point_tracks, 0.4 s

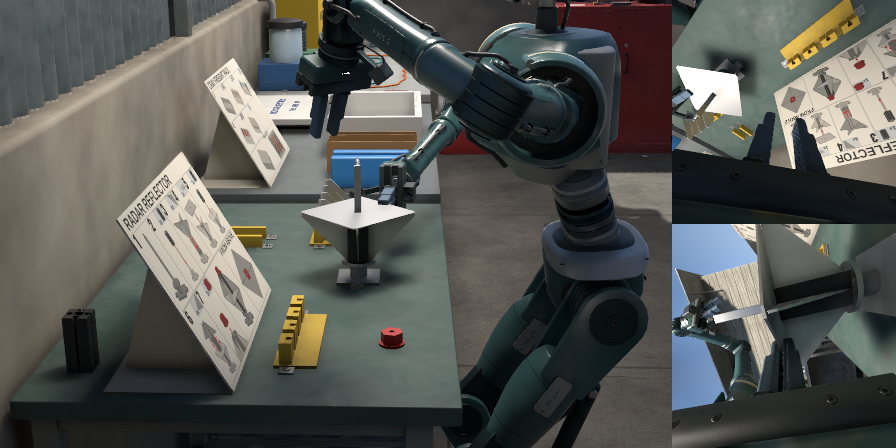R 92 -38 1953, -23 29 -93, 2 96 29, 2. L -18 -151 1604, -18 82 54, -81 19 -56, 22. Base. Camera 664, -2 -96 -29
0: (394.0, 187.0, 2.065)
1: (383.1, 197.6, 1.950)
2: (383.2, 208.5, 1.956)
10: (337.4, 57.1, 1.540)
11: (312.6, 128.7, 1.592)
12: (334.4, 125.1, 1.616)
base: (0.000, 0.000, 0.000)

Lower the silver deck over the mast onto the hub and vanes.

0: (394.8, 185.6, 2.074)
1: (384.0, 192.4, 1.957)
2: (384.1, 210.7, 1.968)
10: (337.4, 57.1, 1.540)
11: (312.5, 128.7, 1.592)
12: (334.4, 125.1, 1.616)
